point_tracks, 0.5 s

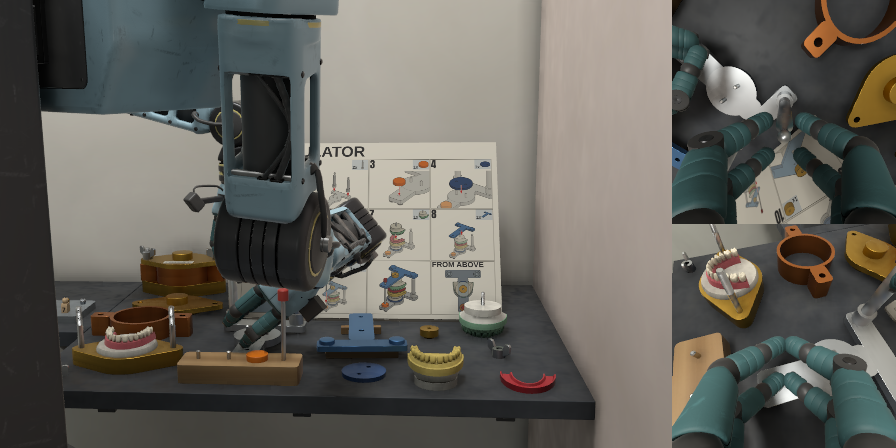R -131 144 1159, -69 61 40, 37 -18 91, 0, tips 19 -5 131, 19 8 131, -19 7 129, -19 -6 129. L -142 69 1272, 2 98 18, -64 -13 76, 18, tips 19 17 131, 19 -17 131, -19 -16 131, -19 17 131. Base. Camera 398, -1 -98 -19
0: (298.3, 276.9, 1.111)
1: (236.8, 329.7, 1.150)
2: (243.7, 325.4, 1.168)
3: (0.019, -0.005, 0.131)
4: (0.019, 0.008, 0.131)
5: (-0.019, 0.007, 0.129)
6: (-0.019, -0.006, 0.129)
10: (238.6, 189.8, 1.250)
11: (234.7, 266.1, 1.286)
12: (248.6, 270.5, 1.257)
13: (0.019, 0.017, 0.131)
14: (0.019, -0.017, 0.131)
15: (-0.019, -0.016, 0.131)
16: (-0.019, 0.017, 0.131)
base: (0.000, 0.000, 0.000)

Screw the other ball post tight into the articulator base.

0: (298.1, 281.5, 1.111)
1: (236.5, 334.2, 1.150)
2: (243.4, 329.9, 1.168)
3: (0.019, -0.004, 0.130)
4: (0.019, 0.004, 0.129)
5: (-0.019, 0.005, 0.128)
10: (236.0, 189.7, 1.255)
11: (229.1, 266.5, 1.287)
12: (249.2, 269.2, 1.267)
16: (-0.019, 0.016, 0.131)
